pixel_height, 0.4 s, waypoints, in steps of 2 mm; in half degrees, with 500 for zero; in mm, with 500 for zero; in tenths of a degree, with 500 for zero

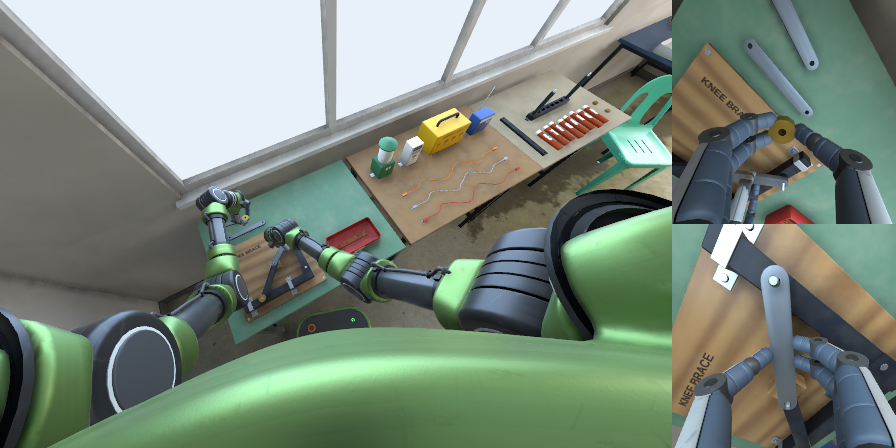R -239 943 346, 1 100 0, 94 -1 -34, 19, tips 0 -20 145, 12 16 146, -12 16 146. L -397 871 458, -1 100 -4, 30 5 95, 18, tips 0 18 144, 12 -16 145, -12 -18 145. Base. Camera 1827, 0 90 44, 100 0 0

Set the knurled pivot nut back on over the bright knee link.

R281246441500500500497t500499500i500501500m500501500 L244216478500500500486t500477490i500517493m500518493 B500500500
